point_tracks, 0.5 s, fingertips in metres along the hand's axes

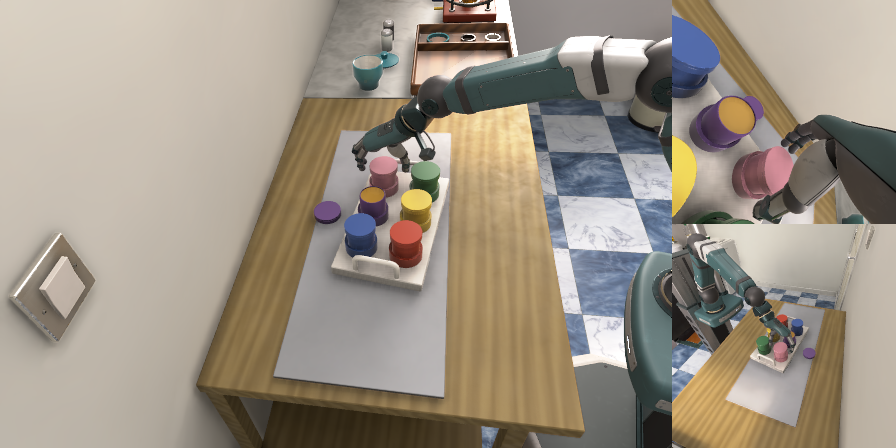R 105 -129 1088, 15 49 86, -96 -12 24, 80, tips 15 -1 124, 22 94 125, 4 94 125. Base. Camera 806, -10 -69 -72
0: (378.1, 129.2, 0.985)
1: (404.9, 166.9, 1.076)
2: (360.3, 162.8, 1.100)
3 thumb: (0.015, -0.001, 0.124)
4 index: (0.022, 0.094, 0.125)
5 middle: (0.004, 0.094, 0.125)
base: (0.000, 0.000, 0.000)

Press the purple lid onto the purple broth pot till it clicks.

0: (351.4, 127.8, 0.956)
1: (379.9, 164.6, 1.051)
2: (335.0, 162.9, 1.069)
4 index: (0.021, 0.093, 0.125)
